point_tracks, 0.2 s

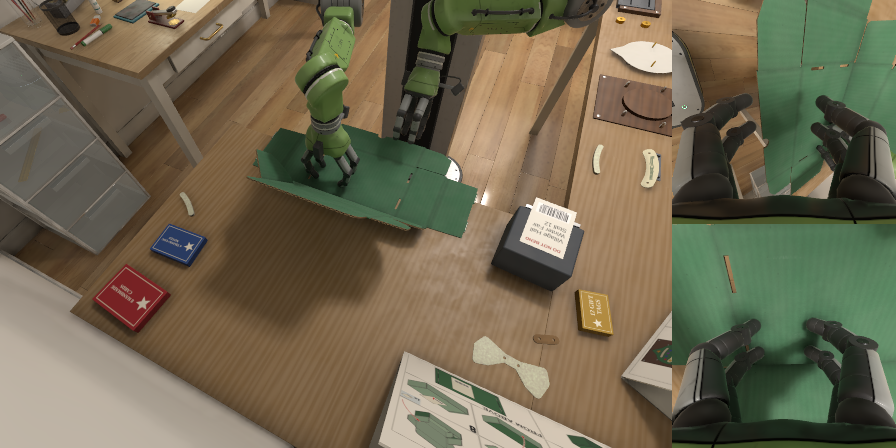R -11 -123 834, 6 53 85, 90 34 -27, 49, tips 19 -33 147, 18 33 146, -18 32 146, -18 -33 146. L 176 -220 850, -20 87 44, -39 34 -86, 70, tips 18 43 147, 18 -43 147, -18 -42 147, -18 42 147. Base. Camera 1463, -6 -52 -85
0: (326.6, 134.6, 0.732)
1: (317.6, 167.5, 0.843)
2: (343.6, 176.2, 0.824)
3: (0.019, -0.033, 0.147)
4: (0.018, 0.033, 0.146)
5: (-0.018, 0.032, 0.146)
6: (-0.018, -0.033, 0.146)
10: (422.8, 81.0, 0.797)
11: (403.3, 135.1, 0.811)
12: (411.0, 130.7, 0.888)
13: (0.018, 0.043, 0.147)
14: (0.018, -0.043, 0.147)
15: (-0.018, -0.042, 0.147)
16: (-0.018, 0.042, 0.147)
base: (0.000, 0.000, 0.000)

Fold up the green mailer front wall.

0: (326.8, 137.6, 0.741)
1: (317.6, 169.2, 0.853)
2: (344.0, 178.2, 0.834)
4: (0.018, 0.036, 0.148)
5: (-0.018, 0.036, 0.148)
6: (-0.018, -0.032, 0.147)
10: (422.3, 84.7, 0.805)
11: (403.4, 138.0, 0.824)
12: (410.3, 133.8, 0.893)
13: (0.018, 0.038, 0.147)
14: (0.018, -0.036, 0.147)
15: (-0.018, -0.037, 0.147)
16: (-0.018, 0.037, 0.147)
